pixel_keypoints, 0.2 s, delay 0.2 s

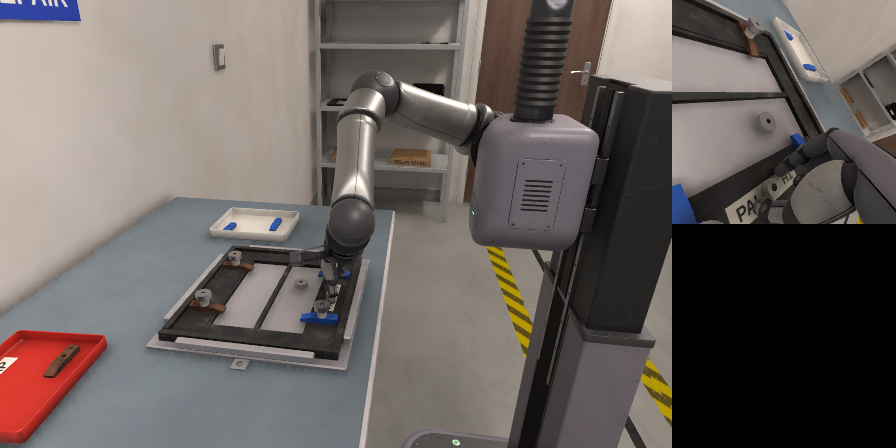R -11 122 821, 0 92 40, -22 -39 90, 15, tips 13 20 104, 12 59 106, 5 37 62, -9 34 55. Base. Camera 458, 0 -92 -40

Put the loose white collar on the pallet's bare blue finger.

R493509500494604506492593494t500507500i501492499m500500500r500500500
